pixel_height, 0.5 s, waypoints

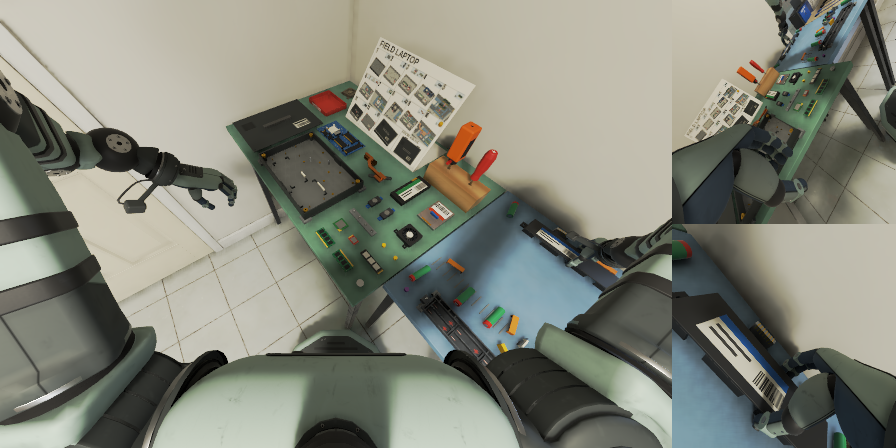R 685 593 255, 1 100 0, 82 -1 57, 54, tips 13 5 105, 20 72 105, 5 72 105, -8 34 53. L -275 428 322, 0 100 0, -94 0 -35, 30, tips 12 -18 104, 18 -61 105, 3 -61 105, -10 -61 102. Base. Head 0 58. Camera 607, 0 85 53, 100 0 0

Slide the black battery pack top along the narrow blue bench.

R582255044500500500485t501521498i499488499m500489498r500500496 L220203180500500500501t500500500r500500500 B500500500
